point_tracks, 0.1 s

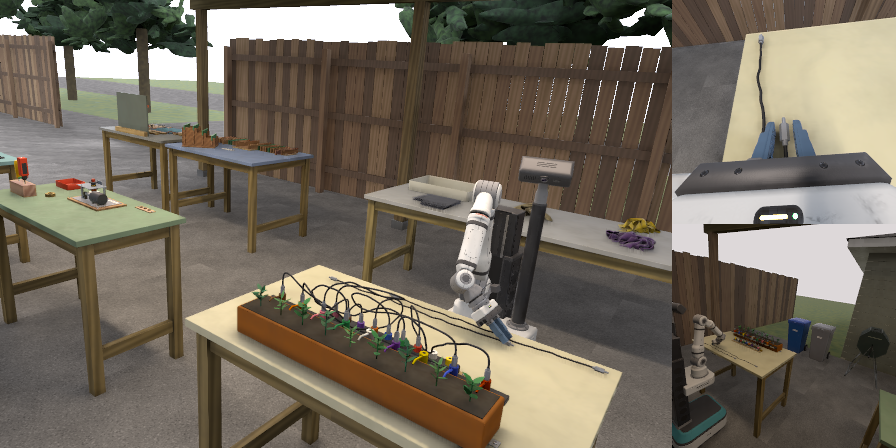R 551 368 1629, 56 78 -27, -63 19 -75, 25. Base. Camera 816, 6 -96 -29
0: (481.1, 305.8, 1.662)
1: (507.3, 333.9, 1.646)
2: (502.2, 338.8, 1.613)
base: (0.000, 0.000, 0.000)

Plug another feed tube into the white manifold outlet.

0: (481.0, 308.8, 1.665)
1: (507.2, 336.9, 1.649)
2: (502.1, 341.8, 1.615)
